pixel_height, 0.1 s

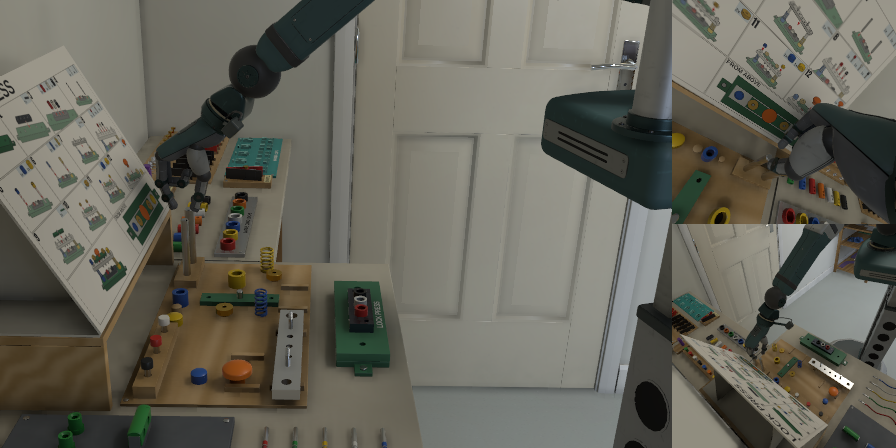R -226 420 1127, 0 100 0, -98 0 18, 10, tips 15 29 125, 15 64 125, 7 43 74. Base. Camera 558, 1 37 93, 100 -3 0

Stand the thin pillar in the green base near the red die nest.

R183214117500500500501t499500500i500500500m500500500 B500500500
